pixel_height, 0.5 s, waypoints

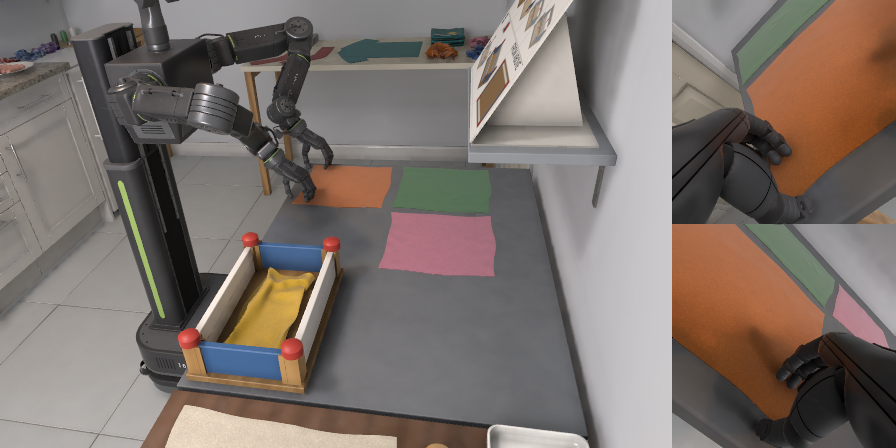R -152 701 1311, 1 100 0, 98 -1 -20, 40, tips 13 13 104, 18 65 105, 3 66 105, -10 66 102, -23 68 92. L -108 701 1501, 2 100 -1, -98 2 21, 40, tips 13 -13 104, 18 -65 105, 3 -65 105, -11 -66 102, -23 -68 92. Base. Camera 713, -4 52 85, 100 7 0

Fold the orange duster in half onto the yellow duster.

R301195011499500501487t500506500i500492500m500493500r500490500l500489500 L319165011501500501476t500494500i500509500m500508500r500511500l500510500 B500500500
